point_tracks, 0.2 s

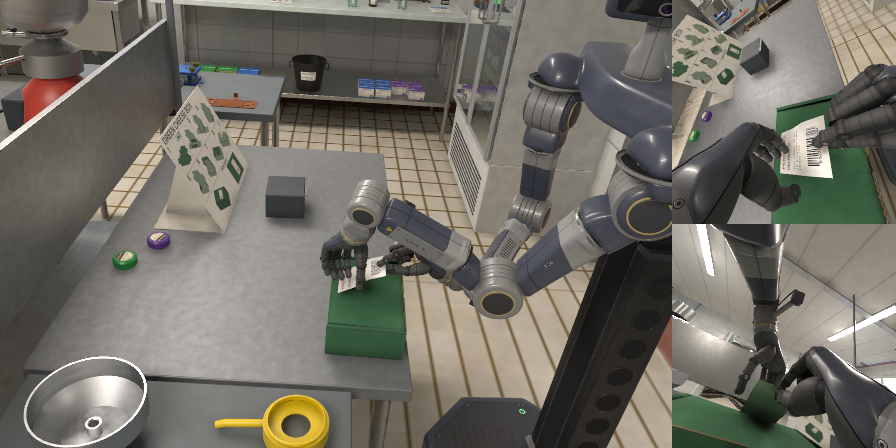R 103 90 1209, -97 24 3, -23 -89 -38, 0, tips 15 42 124, 16 53 125, 6 45 63, -10 43 56, -22 42 51. L 35 117 1195, 5 93 37, 42 31 -85, 47, tips 15 -16 124, 21 -78 125, 4 -78 125, -13 -79 121, -28 -80 109. Base. Camera 840, 6 -85 -53
0: (436.6, 251.1, 1.206)
1: (383.6, 268.5, 1.213)
2: (381.7, 260.5, 1.205)
3: (0.015, 0.042, 0.124)
4: (0.016, 0.053, 0.125)
5: (0.006, 0.045, 0.063)
6: (-0.010, 0.043, 0.056)
7: (-0.022, 0.042, 0.051)
10: (349.1, 225.6, 1.151)
11: (358.6, 283.9, 1.166)
12: (344.6, 271.6, 1.223)
13: (0.015, -0.016, 0.124)
14: (0.021, -0.078, 0.125)
15: (0.004, -0.078, 0.125)
16: (-0.013, -0.079, 0.121)
17: (-0.028, -0.080, 0.109)
base: (0.000, 0.000, 0.000)

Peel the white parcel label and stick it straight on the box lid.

0: (436.3, 251.5, 1.207)
1: (383.3, 269.1, 1.214)
2: (381.4, 260.9, 1.206)
3: (0.017, 0.052, 0.121)
4: (0.018, 0.043, 0.121)
6: (-0.011, 0.042, 0.056)
7: (-0.021, 0.042, 0.051)
10: (349.4, 230.5, 1.157)
11: (358.7, 288.5, 1.173)
12: (344.7, 276.0, 1.230)
13: (0.015, -0.015, 0.124)
15: (0.004, -0.077, 0.125)
